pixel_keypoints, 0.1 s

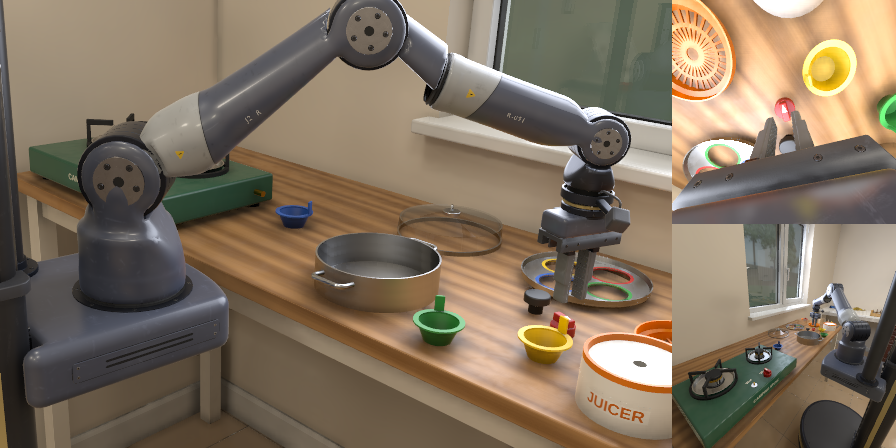R 332 95 1106, -6 94 33, -89 10 -45, 24. Base. Camera 1350, 5 -94 -33

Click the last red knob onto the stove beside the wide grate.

R745480501743596501720603501 B500500500
